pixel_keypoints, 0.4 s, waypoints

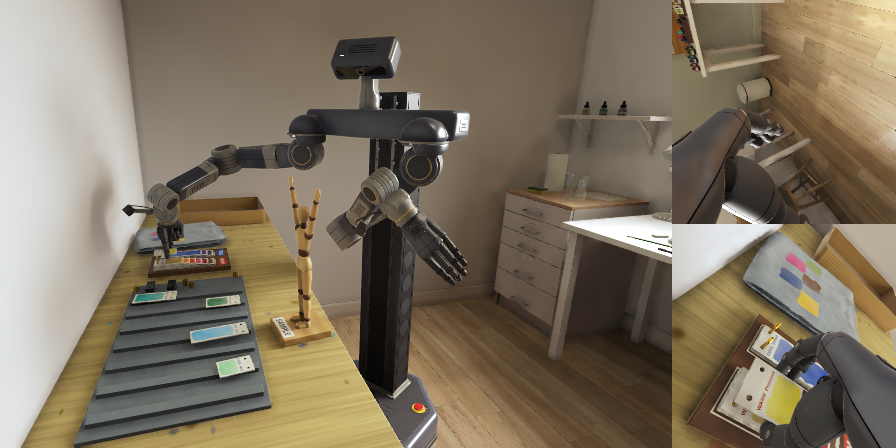R -560 89 1349, -2 95 30, -32 -29 90, 51, tips 15 14 124, 24 80 125, 6 80 125, -10 41 62, -21 40 56. L 251 94 960, 66 54 52, -21 -53 82, 96, tips 15 12 123, 21 -106 124, 4 -106 125, -13 -107 122, -28 -104 102. Base. Camera 533, 1 -96 -27

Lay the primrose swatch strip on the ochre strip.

R328491502331546507333537497t500503499i500498500m500498500r500500500l500500500 L576518500 B500500500
